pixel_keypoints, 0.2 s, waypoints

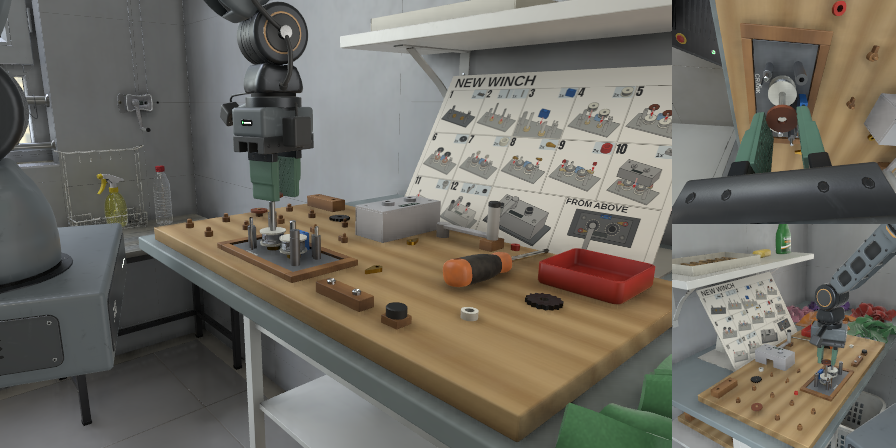R -78 -46 659, 0 97 24, 58 -20 79, 28. Camera 219, 0 -97 -24

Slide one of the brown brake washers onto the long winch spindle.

R437312503434454519445450486
